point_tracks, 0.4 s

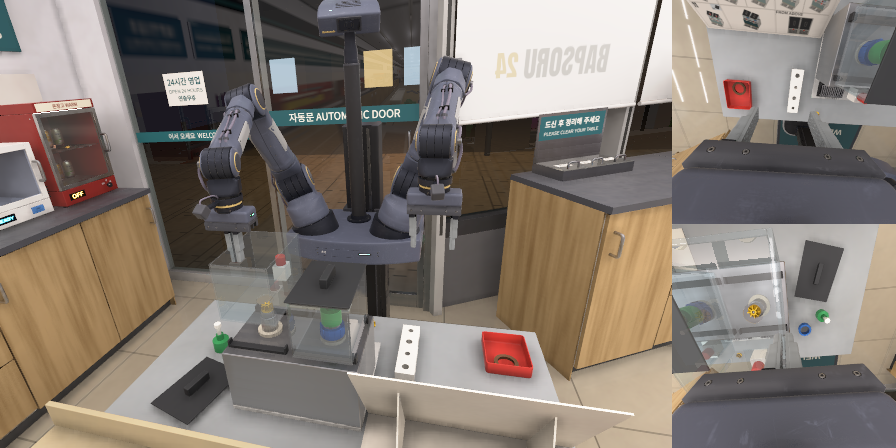R -234 76 879, 7 93 37, -96 -4 27, 4. L 216 41 828, 6 93 37, -96 -5 27, 72. Base. Camera 1460, -7 -93 -37
0: (227.7, 207.5, 0.835)
1: (241.1, 255.3, 0.876)
2: (232.1, 254.7, 0.883)
10: (433.5, 189.7, 0.783)
11: (410.6, 240.1, 0.840)
12: (453.0, 242.6, 0.815)
base: (0.000, 0.000, 0.000)

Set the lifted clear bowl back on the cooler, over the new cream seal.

0: (230.6, 218.3, 0.845)
1: (243.3, 265.1, 0.887)
2: (235.9, 264.6, 0.892)
10: (433.5, 189.7, 0.783)
11: (410.6, 240.1, 0.840)
12: (453.1, 242.5, 0.815)
